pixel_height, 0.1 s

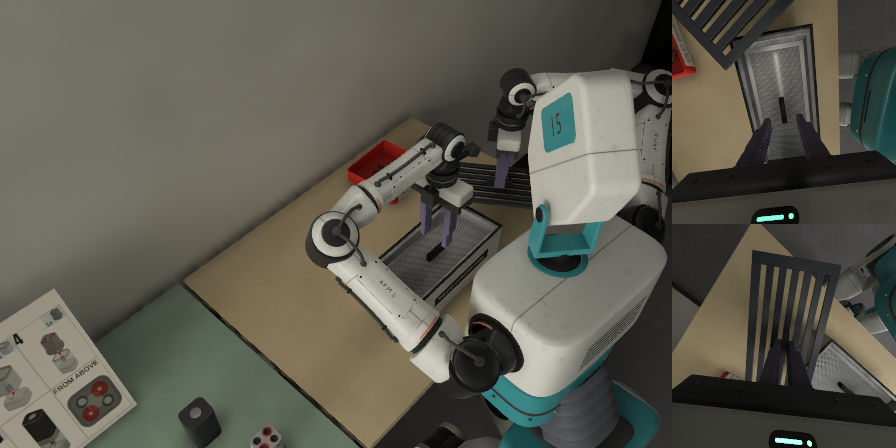R 338 987 1081, 0 100 0, -22 0 -98, 12. L 168 990 916, 0 100 0, 71 0 -70, 46. Base. Camera 1147, -4 72 69, 100 5 0

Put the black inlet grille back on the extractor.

R491185162500482500488 L425239175500500500521 B500500500
